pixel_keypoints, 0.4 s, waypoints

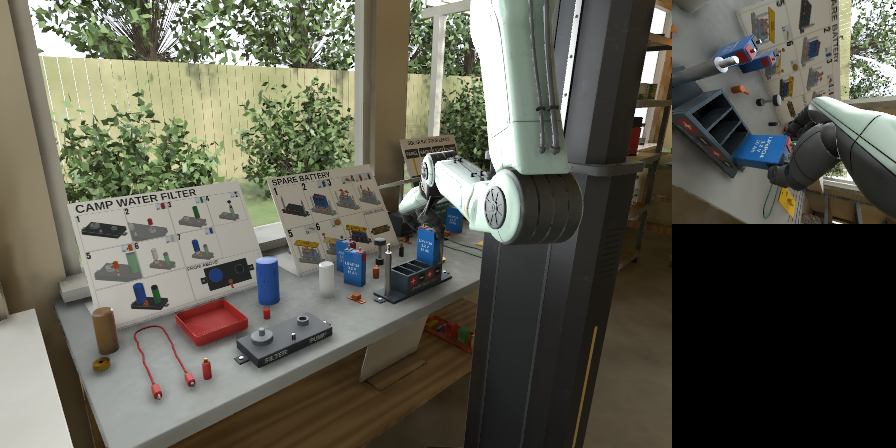R 246 17 1103, 48 64 60, -64 -21 74, 32, tips 20 22 148, 20 91 150, 8 54 76, -13 51 67. Base. Camera 481, -1 -96 -28

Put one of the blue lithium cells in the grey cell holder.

R574477507596524512585518501t501521496i502479496m500500500r499500500 B500500500
